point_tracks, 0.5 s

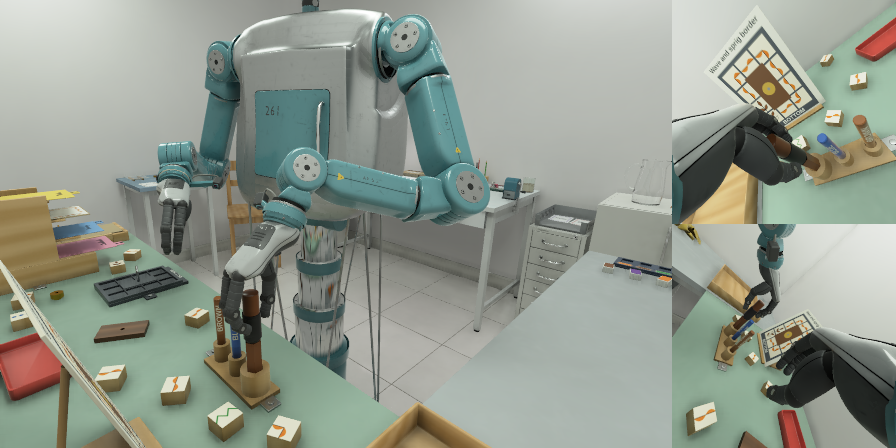R -300 43 707, -1 100 -8, 28 -7 -96, 28, tips 15 25 125, 21 68 125, 4 69 125. L -120 134 549, 0 96 28, 51 -23 83, 31, tips 15 -23 124, 24 -70 125, 7 -70 126. Base. Camera 417, 1 -96 -28
0: (177.4, 182.6, 0.716)
1: (176.2, 246.1, 0.730)
2: (172.9, 245.8, 0.683)
3: (0.015, 0.025, 0.125)
4: (0.021, 0.068, 0.125)
5: (0.004, 0.069, 0.125)
10: (247.4, 236.8, 0.516)
11: (264.1, 307.9, 0.570)
12: (239.6, 323.4, 0.527)
13: (0.015, -0.023, 0.124)
14: (0.024, -0.070, 0.125)
15: (0.007, -0.070, 0.126)
base: (0.000, 0.000, 0.000)

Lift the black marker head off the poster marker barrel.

0: (177.5, 182.6, 0.716)
1: (176.2, 246.1, 0.730)
2: (172.9, 245.8, 0.683)
4: (0.021, 0.069, 0.126)
5: (0.004, 0.068, 0.125)
10: (247.5, 237.0, 0.515)
11: (269.9, 315.4, 0.549)
12: (234.6, 315.1, 0.549)
13: (0.015, -0.024, 0.124)
15: (0.007, -0.069, 0.126)
